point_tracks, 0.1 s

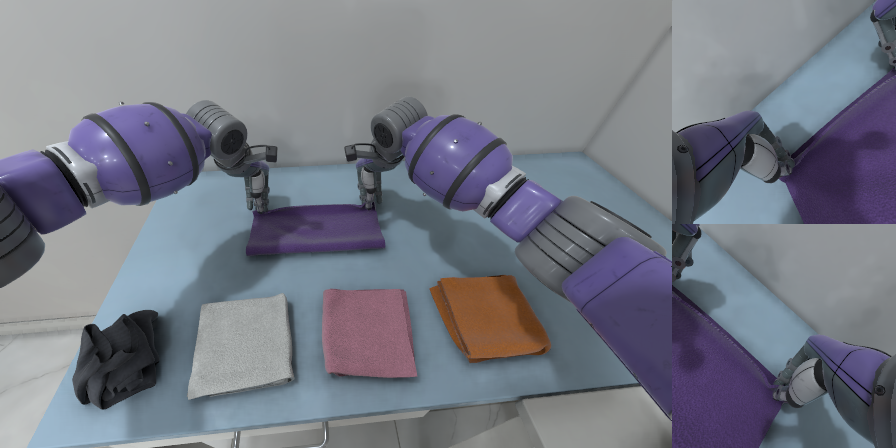R 73 -51 647, 5 83 56, -23 -54 81, 0, tips 17 38 125, 22 51 126, 5 50 127, -12 47 122. L -165 -39 631, -1 83 56, -5 56 -83, 0, tips 13 -42 124, 21 -45 124, 5 -51 127, -12 -47 122. Base. Head -6 46. Camera 1277, 0 -70 -72
0: (367.7, 149.4, 0.579)
1: (368.5, 202.7, 0.638)
2: (365.7, 198.6, 0.655)
3: (0.017, 0.038, 0.125)
4: (0.022, 0.051, 0.126)
5: (0.005, 0.050, 0.127)
6: (-0.012, 0.047, 0.122)
10: (252.5, 153.0, 0.564)
11: (259.7, 207.6, 0.622)
12: (262.1, 203.0, 0.639)
13: (0.013, -0.042, 0.124)
14: (0.021, -0.045, 0.124)
15: (0.005, -0.051, 0.127)
16: (-0.012, -0.047, 0.122)
base: (0.000, 0.000, 0.000)
head: (-0.098, 0.801)

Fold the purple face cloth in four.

0: (367.5, 149.9, 0.581)
1: (368.3, 202.9, 0.641)
2: (365.5, 198.7, 0.657)
3: (0.019, 0.072, 0.108)
4: (0.019, 0.031, 0.116)
5: (0.005, 0.037, 0.120)
6: (-0.012, 0.048, 0.122)
10: (252.8, 153.5, 0.566)
11: (259.9, 207.8, 0.624)
12: (262.3, 203.2, 0.641)
13: (0.019, -0.072, 0.108)
14: (0.019, -0.029, 0.115)
15: (0.005, -0.038, 0.120)
16: (-0.012, -0.048, 0.122)
head: (-0.100, 0.801)
